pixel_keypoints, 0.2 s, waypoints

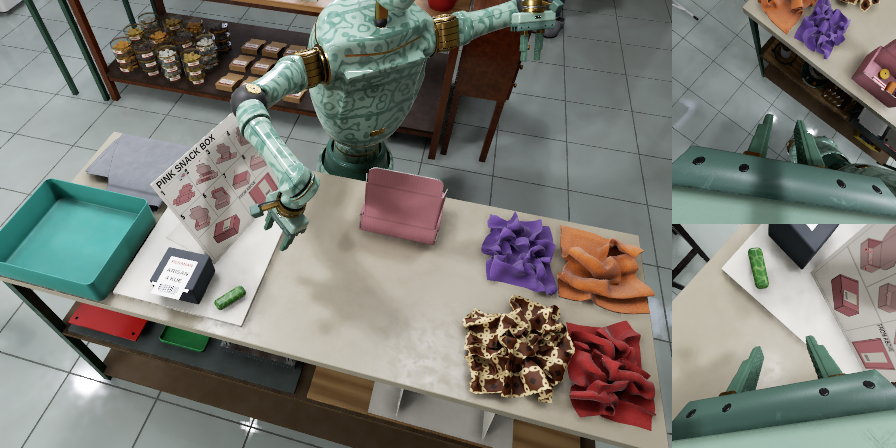R -150 30 1206, -33 56 76, -61 -74 29, 60. L 571 -492 1409, 8 91 40, -99 13 -10, 30. Base. Camera 1927, 0 -62 -78

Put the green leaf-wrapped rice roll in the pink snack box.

R436500504434562498417528502 L695183500 B500500500
